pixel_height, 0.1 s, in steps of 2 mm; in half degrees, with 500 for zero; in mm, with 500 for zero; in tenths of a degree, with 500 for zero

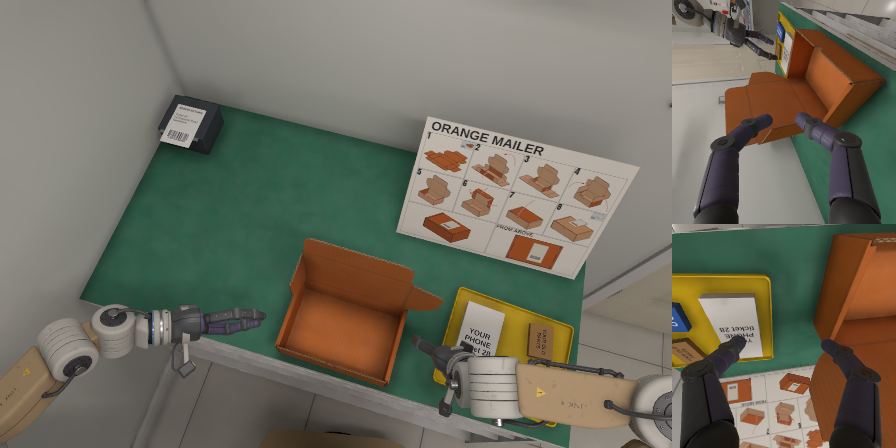R 211 982 171, -1 93 37, -93 -15 35, 89, tips 0 -54 146, 0 52 147. L -147 899 212, 93 34 16, -34 94 -7, 26, tips 0 21 146, 0 -21 147. Base. Camera 1896, 0 91 41, 100 0 0

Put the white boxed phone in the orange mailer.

R466346449494500492501t500499499i500500500 L254319498500500500501t500500499i500500500 B500500500
